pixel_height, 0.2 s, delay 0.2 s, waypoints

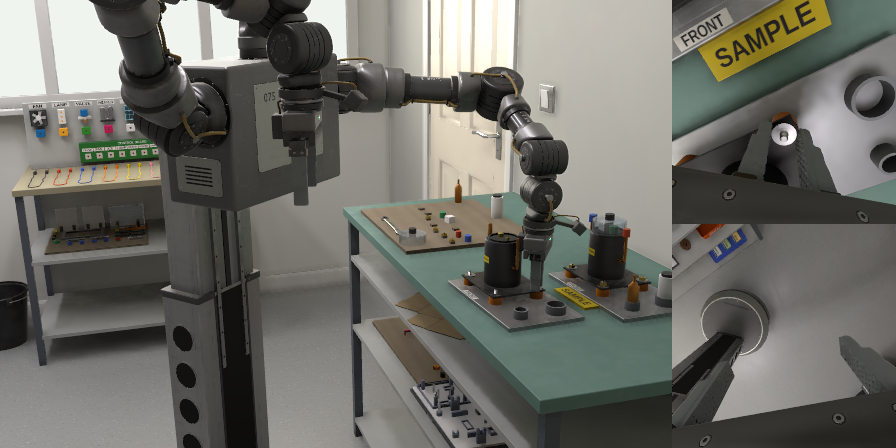R -54 274 1154, 0 100 0, -7 0 -100, 110. L 429 622 1634, 0 100 0, -39 0 -92, 26. Base. Camera 666, -1 28 96, 100 3 0

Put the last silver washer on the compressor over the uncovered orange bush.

R304186392500501500500 L536278053499501500509 B500500500
